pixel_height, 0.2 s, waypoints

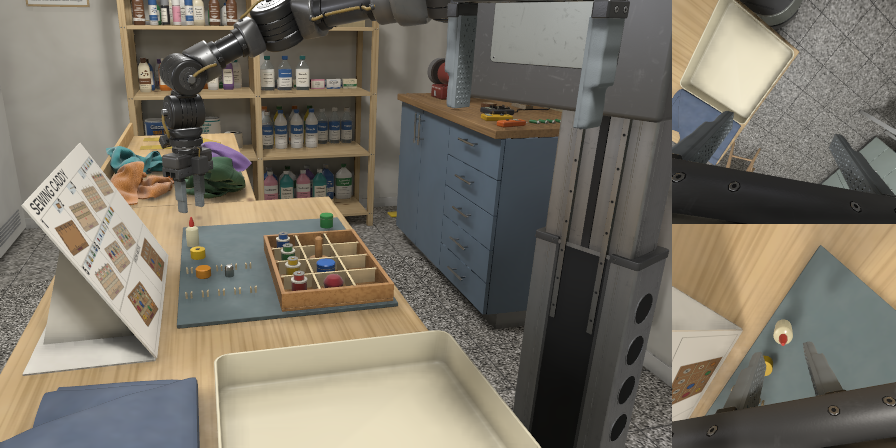R -323 396 1235, 0 100 0, 49 0 87, 44. L 143 59 457, 0 100 0, 60 0 -80, 110. Base. Camera 505, 0 34 94, 100 -1 0

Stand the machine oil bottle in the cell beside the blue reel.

R189204105501500500500 L517100446 B500500500
